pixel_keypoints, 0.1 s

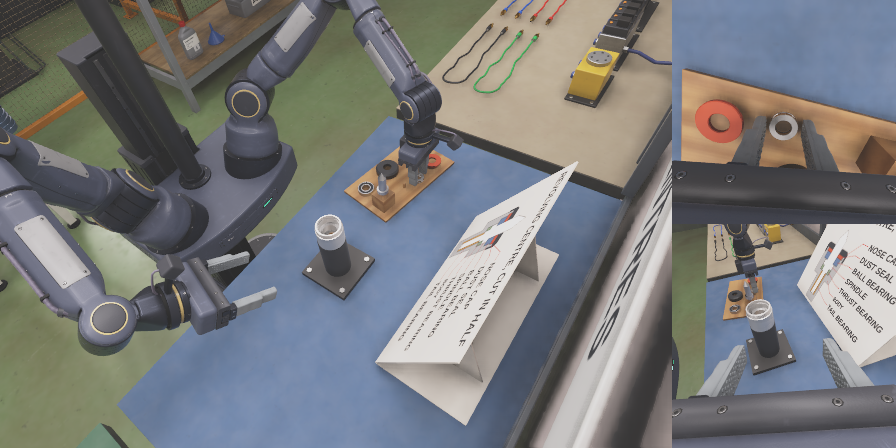R -134 86 698, 76 -22 61, 60 59 -54, 80. L 209 -125 1073, 13 59 79, -61 68 -41, 37. Base. Camera 832, -14 -59 -79

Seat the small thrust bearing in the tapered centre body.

R348612500 L582373500577433503584418497 B500500500
